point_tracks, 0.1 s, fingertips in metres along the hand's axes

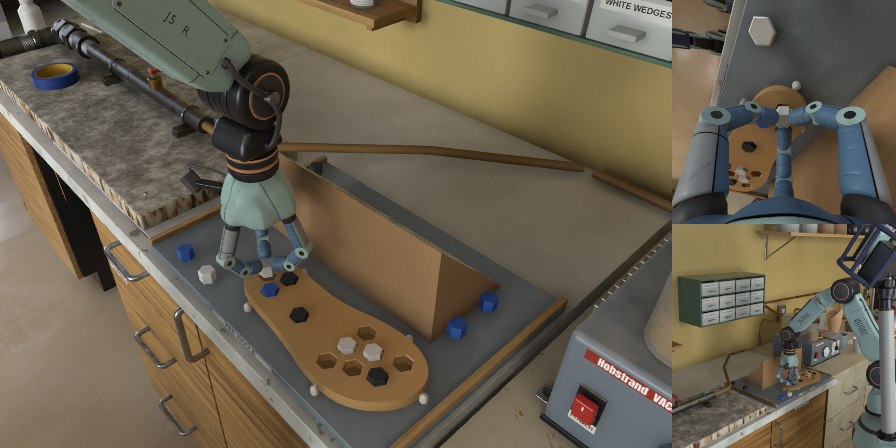R -92 54 759, 2 79 61, 76 -42 51, 14, tips 0 -15 133, 13 7 133, -13 8 132. Base. Camera 554, -2 -79 -62
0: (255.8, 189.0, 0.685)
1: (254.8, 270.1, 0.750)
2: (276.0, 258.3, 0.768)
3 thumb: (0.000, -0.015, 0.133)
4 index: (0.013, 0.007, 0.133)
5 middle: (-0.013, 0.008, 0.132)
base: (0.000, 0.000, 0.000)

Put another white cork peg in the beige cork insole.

0: (256.6, 197.8, 0.694)
1: (260.1, 274.7, 0.762)
2: (272.5, 267.7, 0.773)
3 thumb: (0.000, -0.007, 0.127)
4 index: (0.003, 0.001, 0.125)
5 middle: (-0.003, 0.001, 0.125)
